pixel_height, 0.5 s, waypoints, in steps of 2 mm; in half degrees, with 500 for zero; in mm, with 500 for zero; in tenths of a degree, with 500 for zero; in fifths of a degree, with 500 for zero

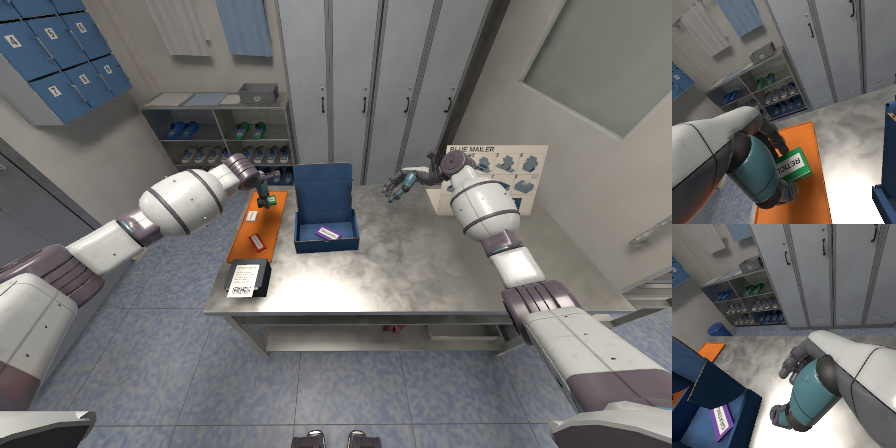R 210 569 674, -70 67 -25, -9 26 96, 46, tips 21 24 153, 30 91 155, 6 91 154. L -286 606 687, 5 100 5, 32 3 -95, 45, tips 21 -25 153, 30 -90 154, 5 -91 154. Base. Head 0 48. Camera 1533, 0 74 67, 100 0 0

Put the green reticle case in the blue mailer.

R389193481500500500501t500500500i500499500m500500500 L271231462498566500485t501484497i499511498m500505499 B500500500 E500500
